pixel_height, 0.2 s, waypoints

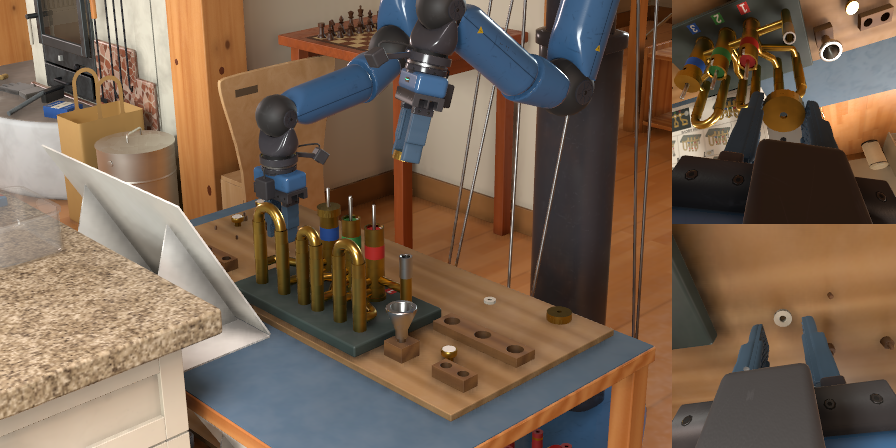R -122 773 1905, 0 100 0, -69 0 73, 35. L 92 533 1626, -24 95 -18, 22 -13 -97, 39. Base. Camera 829, -1 37 93, 100 3 0

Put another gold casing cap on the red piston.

R281232055500500500500 L373186229519494478491 B500500500
